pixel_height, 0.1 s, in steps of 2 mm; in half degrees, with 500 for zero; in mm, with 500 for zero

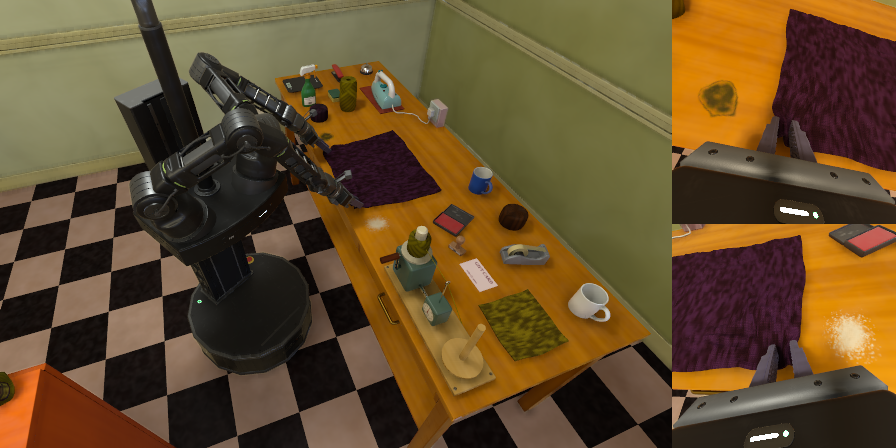R 83 997 1014, 58 74 34, 51 0 -86, 22. L -42 994 1359, 59 77 22, 35 0 -94, 20. Camera 1823, 0 74 67, 100 0 0

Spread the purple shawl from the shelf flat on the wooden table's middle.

R357202412500500500523 L326147414500500500525
